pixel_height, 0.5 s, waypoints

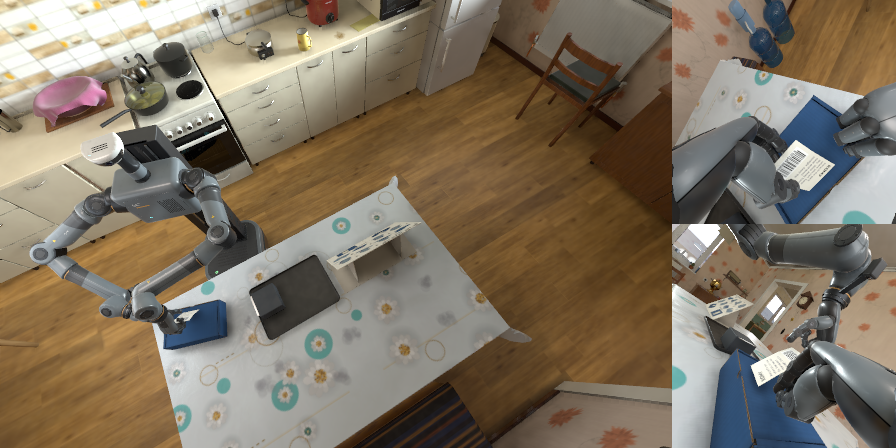R -839 1283 203, 60 79 -12, 77 -61 -17, 0, tips 16 42 121, 24 51 125, 6 50 124, -13 41 60. L -741 1216 183, 6 89 45, -8 -45 89, 31, tips 17 -23 124, 26 -71 125, 6 -71 125, -13 -40 67. Base. Camera 1403, -6 89 44, 100 7 0

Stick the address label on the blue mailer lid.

R168315119500500500501t500499500i500501501m500501500r500502496 L182322160500500500499t500500500i500500500m500499500r500500500 B500500500
